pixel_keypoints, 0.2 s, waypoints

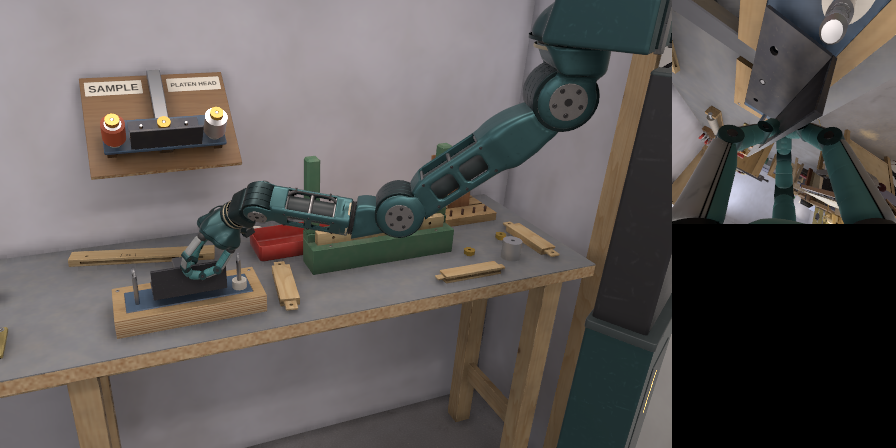R -305 100 1249, -59 77 23, 34 50 -79, 1, tips 0 -14 153, 6 3 149, -5 3 148. Base. Camera 745, 2 -91 -42

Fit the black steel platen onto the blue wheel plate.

R387507501355563509358581494t500529481i473485476m524486477 B500500500
